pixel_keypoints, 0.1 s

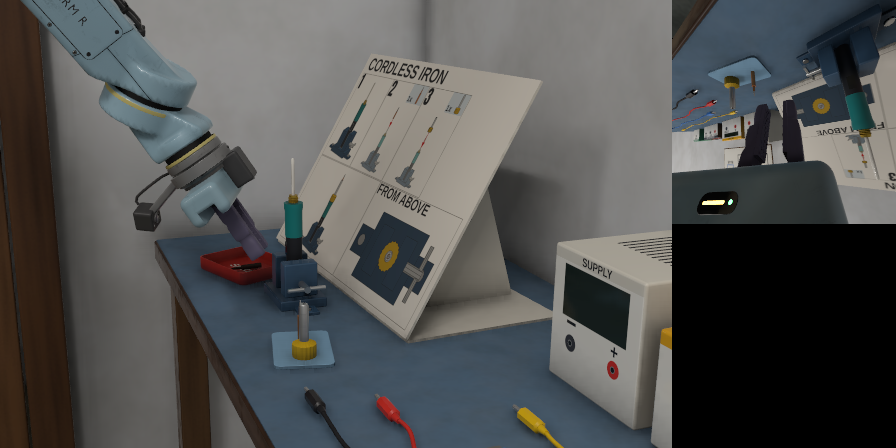R -87 19 963, 56 81 19, 4 -26 96, 16. Camera 359, 0 -97 -26

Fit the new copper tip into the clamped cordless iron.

R377399473438550466445535467
